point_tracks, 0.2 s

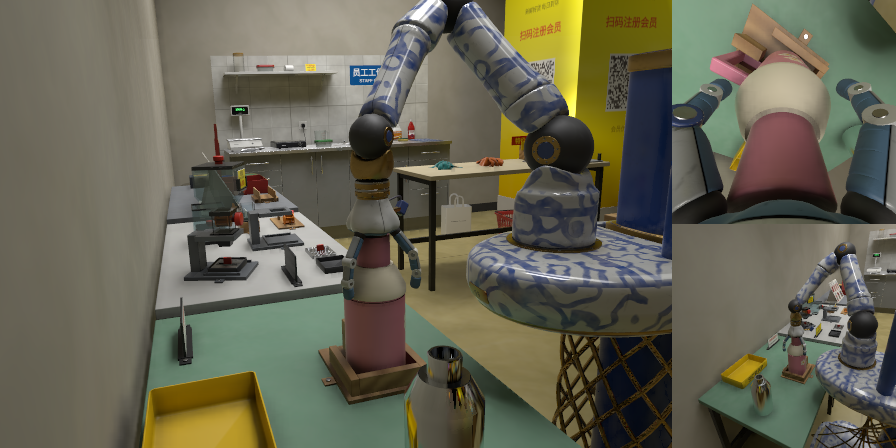R 68 99 869, 4 97 22, 33 20 -92, 125, tips 0 -71 147, 61 36 147, -61 35 147. Base. Camera 475, -4 -97 -22
0: (371.7, 212.6, 0.842)
1: (357.9, 267.3, 0.936)
2: (391.1, 292.0, 0.802)
3: (0.000, -0.071, 0.147)
4: (0.061, 0.036, 0.147)
5: (-0.061, 0.035, 0.147)
base: (0.000, 0.000, 0.000)

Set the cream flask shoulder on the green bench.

0: (371.5, 212.8, 0.842)
1: (374.5, 266.3, 0.939)
2: (371.3, 293.7, 0.798)
4: (0.061, 0.035, 0.147)
5: (-0.061, 0.036, 0.147)
